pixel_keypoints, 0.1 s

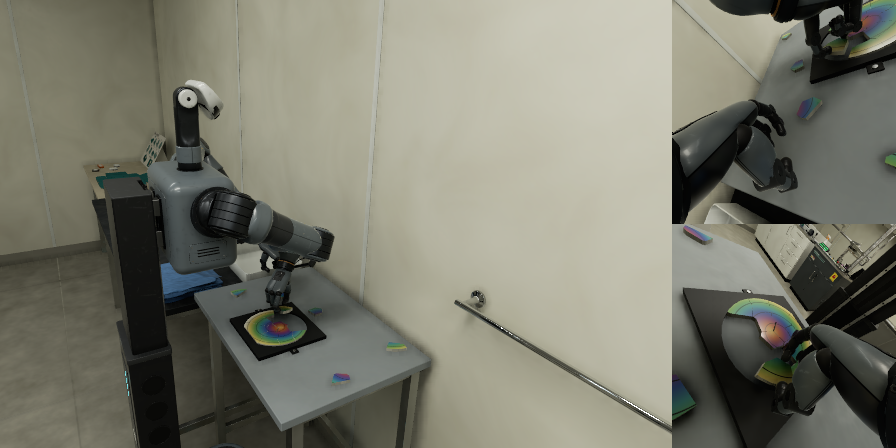R -196 299 1559, -4 94 33, -43 28 -86, 18, tips 16 22 109, 26 68 110, 6 44 65, -13 42 58. L -252 200 1782, -4 94 34, -92 -16 36, 19, tips 17 -22 107, 26 -71 109, 6 -44 75, -13 -40 66. Base. Camera 854, 4 -94 -34

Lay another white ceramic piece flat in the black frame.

R444580500446623497442627505t504519493i498482491m500500500r500500500 L437532499432571501442574498t500500500i500500500m500500500r500500500 B500500500
